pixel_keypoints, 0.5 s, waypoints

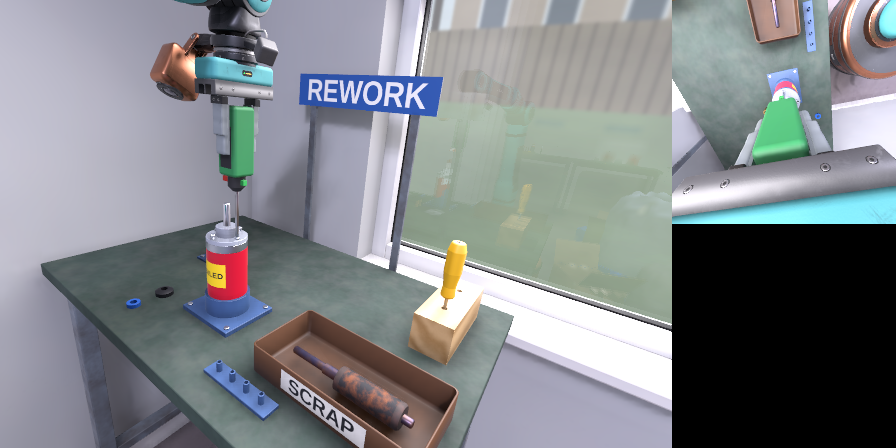R -158 -125 541, -9 94 32, -57 22 -80, 42. Camera 1168, 9 -94 -32

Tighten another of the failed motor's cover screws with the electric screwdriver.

R377230472393358468364357481
